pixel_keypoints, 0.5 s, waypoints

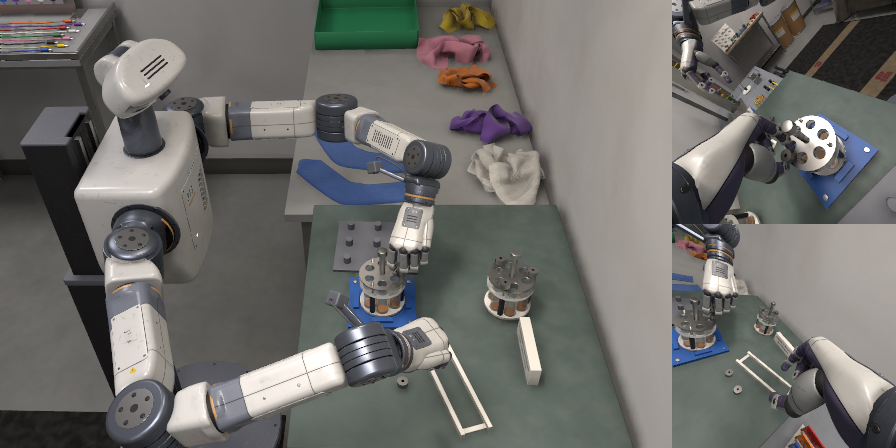R 129 215 1108, 5 53 85, 83 -49 25, 23, tips 15 20 124, 15 73 125, 7 44 74, -10 40 66, -22 39 59. L 133 86 1367, 4 76 64, 34 -62 71, 0, tips 5 -36 124, 26 -57 125, 7 -44 72, -10 -41 64, -21 -40 57. Camera 1069, -4 -76 -65

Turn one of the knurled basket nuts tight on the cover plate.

R581651500566707499589683500t500500500i500500501m500500500r500501500l500500500 L566494500567555502562570497t503508500i497492500m500500500r500500500l499500499
